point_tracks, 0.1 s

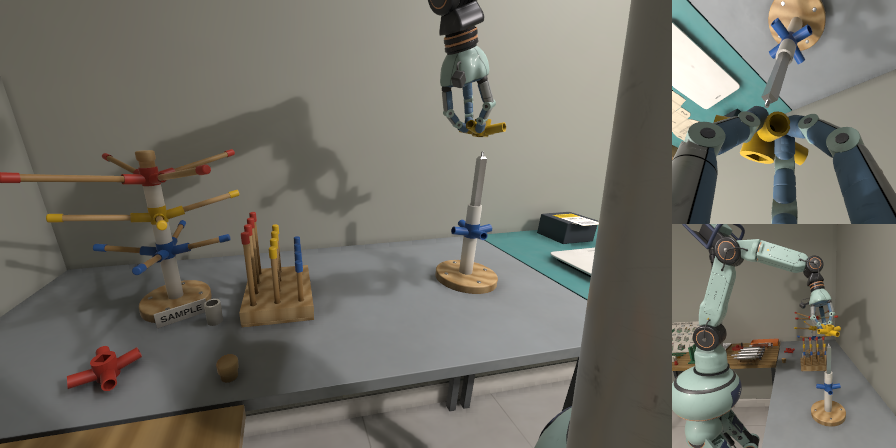R 290 -218 658, 31 81 50, -55 -27 79, 11, tips 0 -24 151, 8 4 147, -7 5 147. Base. Camera 401, -2 -95 -33
0: (462.1, 64.3, 0.598)
1: (474.4, 123.2, 0.645)
2: (461.5, 123.1, 0.670)
3: (0.000, -0.024, 0.151)
4: (0.008, 0.004, 0.147)
5: (-0.007, 0.005, 0.147)
base: (0.000, 0.000, 0.000)

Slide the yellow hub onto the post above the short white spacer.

0: (464.9, 71.6, 0.602)
1: (475.1, 129.4, 0.653)
2: (466.9, 129.2, 0.669)
3: (0.000, -0.011, 0.146)
4: (0.004, -0.004, 0.144)
5: (-0.004, -0.004, 0.144)
